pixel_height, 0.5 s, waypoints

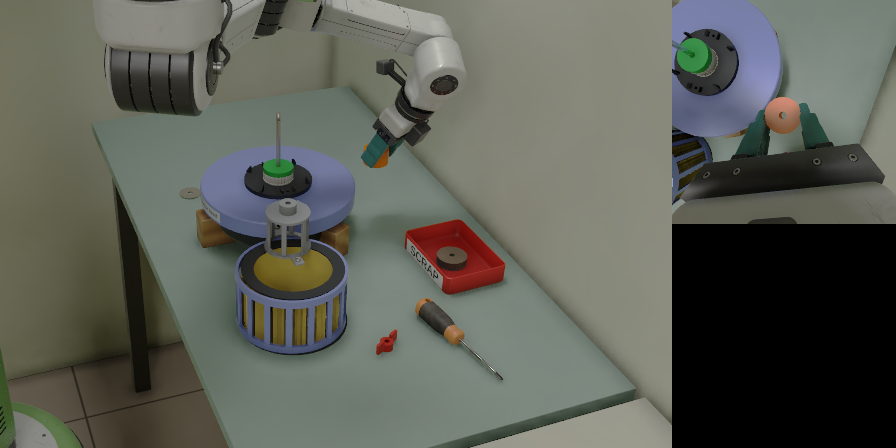R 105 846 1555, -38 87 32, 63 -1 78, 42. Base. Camera 998, 2 54 84, 100 -3 0

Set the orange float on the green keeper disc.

R316096264500500500495 B500500500
